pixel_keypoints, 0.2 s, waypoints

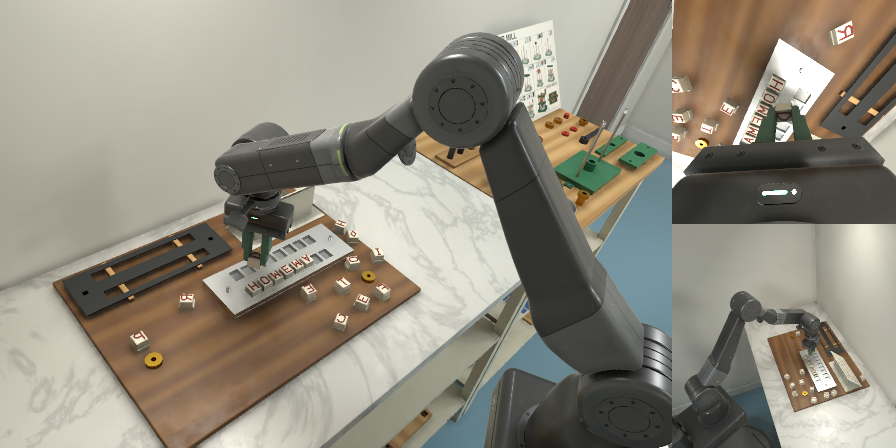R -147 57 975, -15 77 62, -96 -26 9, 21. Base. Camera 1588, 14 -76 -63

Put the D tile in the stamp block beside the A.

R455457536454535532446529535 B500500500
